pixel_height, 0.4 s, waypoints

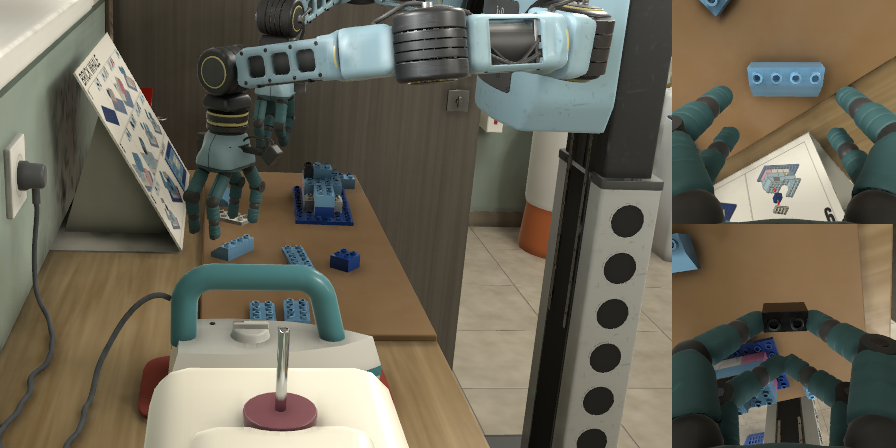R -88 410 1707, -1 100 0, 18 0 98, 25, tips 19 -19 130, 19 21 131, -19 5 125, -19 -5 125. L -137 448 1349, 0 100 0, -51 0 -86, 76, tips 19 46 131, 19 -46 131, -19 -46 131, -19 45 131. Base. Camera 506, 2 31 95, 100 -6 0

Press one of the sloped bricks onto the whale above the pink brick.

R340136125500476499485t500528488i500459475m500478486r500521486 L223218058500500500501t500500500i500500500m500500500r500500500 B500500500
